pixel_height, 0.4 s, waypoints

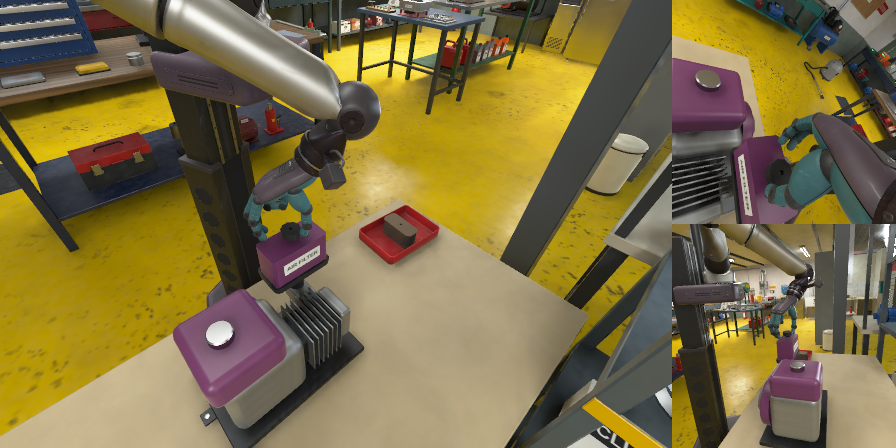R -88 389 418, 0 100 1, -100 0 -2, 55, tips 14 10 124, 23 81 125, 6 81 125, -10 40 65, -21 39 59. Base. Camera 674, 1 67 75, 100 -1 0

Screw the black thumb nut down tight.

R264236284499479500492t501505500i500501500m500500500r500500500l500500500 B500500500
